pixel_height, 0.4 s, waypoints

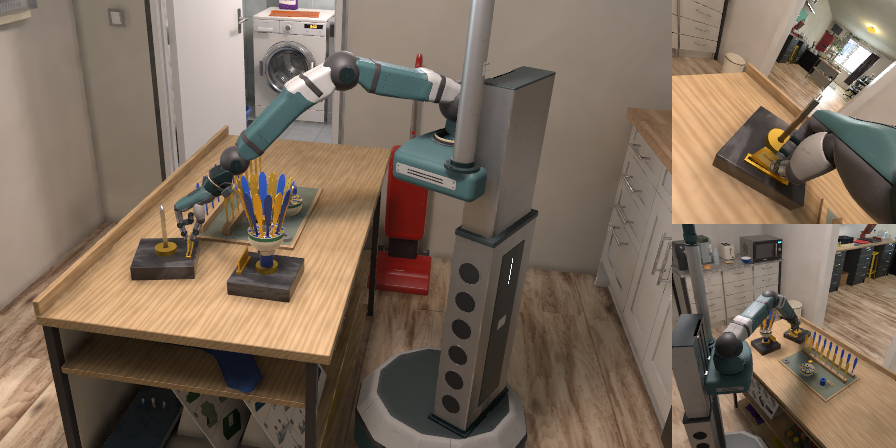R -364 799 1511, -4 99 -16, -100 -5 -3, 0, tips 15 38 124, 16 52 125, 6 45 62. Base. Camera 882, 1 45 90, 100 -3 0

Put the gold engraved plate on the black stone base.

R188238076t501508497i501493498m500500500 B500500500
